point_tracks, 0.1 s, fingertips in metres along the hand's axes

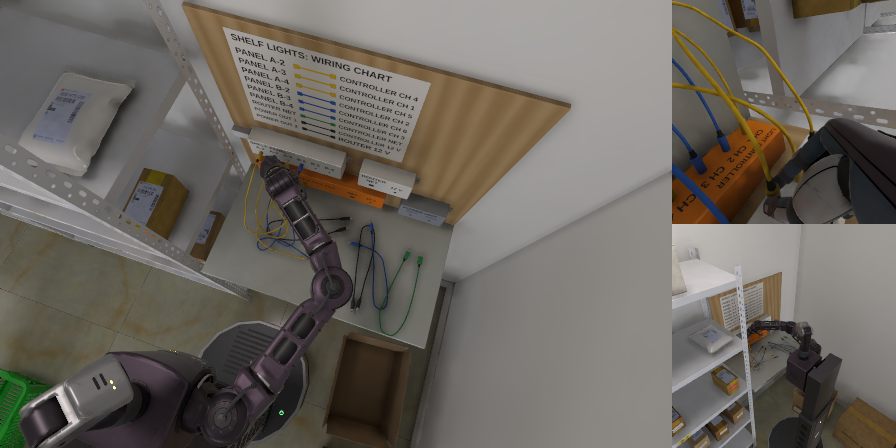R -152 -156 1014, 37 -31 88, -92 -25 30, 2, tips 11 28 104, 13 48 107, 6 37 56, -8 35 49, -18 34 45. Base. Camera 1977, 1 -33 -94
0: (258.6, 176.8, 0.909)
1: (285.4, 169.4, 1.011)
2: (278.7, 167.8, 1.018)
3 thumb: (0.011, 0.028, 0.104)
4 index: (0.013, 0.048, 0.107)
5 middle: (0.006, 0.037, 0.056)
6 ring: (-0.008, 0.035, 0.049)
7 little: (-0.018, 0.034, 0.045)
base: (0.000, 0.000, 0.000)

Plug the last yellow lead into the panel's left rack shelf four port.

0: (259.6, 175.7, 0.909)
1: (285.6, 168.4, 1.012)
2: (279.4, 167.1, 1.018)
3 thumb: (0.012, 0.036, 0.102)
4 index: (0.015, 0.040, 0.104)
5 middle: (0.006, 0.037, 0.055)
7 little: (-0.017, 0.034, 0.045)
